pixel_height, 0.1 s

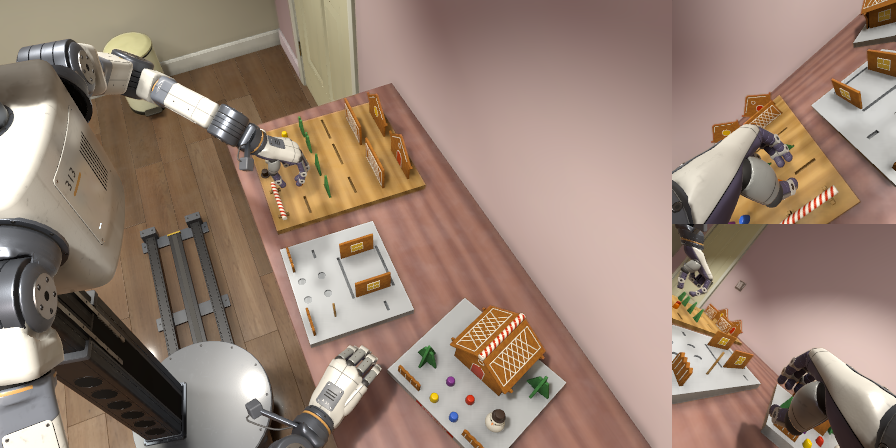R -33 959 360, 38 74 56, 43 -67 60, 30, tips 15 24 124, 21 69 126, 4 69 125, -12 70 122, -27 72 109. L -179 951 822, 0 100 -3, -97 -1 -25, 22, tips 15 -28 125, 24 -65 126, 6 -65 125, -10 -40 66, -22 -39 59. Base. Camera 1070, -6 81 59, 100 7 0

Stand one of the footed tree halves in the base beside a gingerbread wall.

R354364112500500500501t500499500i500499500r500501500l500500500 L291163119501499500499t500500500i500500500r500500500l500500500 B500500500
